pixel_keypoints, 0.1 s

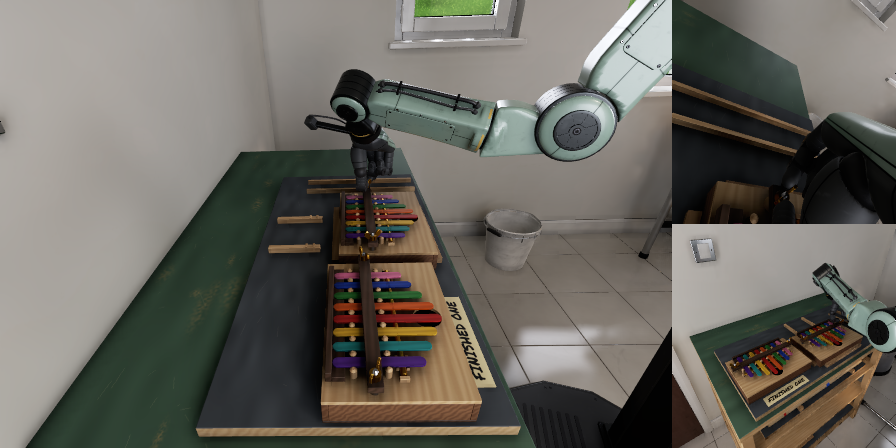R 75 -86 852, 3 87 50, 44 -46 77, 4, tips 21 39 128, 24 73 130, 8 52 83, -13 49 73. Camera 434, -3 -86 -50

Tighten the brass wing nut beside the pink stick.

R531368499530444502531440496t501504498i500495498m500500496r500501498
